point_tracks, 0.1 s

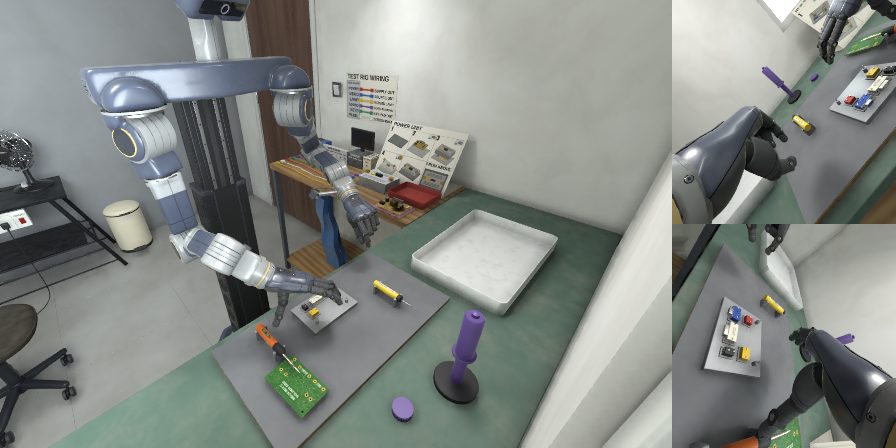R -66 206 707, 29 91 30, 92 -35 19, 96, tips 15 -28 114, 21 120 115, 4 121 116, -12 121 113, -29 119 90. L 85 52 905, 28 93 23, -33 -13 93, 15, tips 15 -26 124, 15 -68 126, 6 -44 74, -10 -40 66, -21 -39 59. Base. Camera 631, -2 -86 -52
0: (289.7, 266.5, 0.671)
1: (283.2, 321.3, 0.696)
2: (329.7, 301.1, 0.717)
3: (0.015, -0.028, 0.114)
4: (0.021, 0.120, 0.115)
5: (0.004, 0.121, 0.116)
6: (-0.012, 0.121, 0.113)
7: (-0.029, 0.119, 0.090)
10: (352.9, 202.4, 0.877)
11: (361.1, 239.4, 0.921)
12: (365.9, 241.5, 0.889)
13: (0.015, -0.026, 0.124)
14: (0.015, -0.068, 0.126)
15: (0.006, -0.044, 0.074)
16: (-0.010, -0.040, 0.066)
17: (-0.021, -0.039, 0.059)
base: (0.000, 0.000, 0.000)

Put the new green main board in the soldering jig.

0: (285.9, 276.4, 0.643)
1: (279.0, 328.7, 0.683)
2: (328.2, 314.7, 0.679)
3: (0.015, -0.026, 0.115)
4: (0.021, 0.118, 0.116)
5: (0.004, 0.119, 0.117)
7: (-0.029, 0.117, 0.092)
10: (353.0, 202.4, 0.877)
11: (361.2, 239.4, 0.921)
12: (366.0, 241.5, 0.889)
14: (0.015, -0.067, 0.126)
16: (-0.010, -0.040, 0.065)
17: (-0.021, -0.040, 0.059)
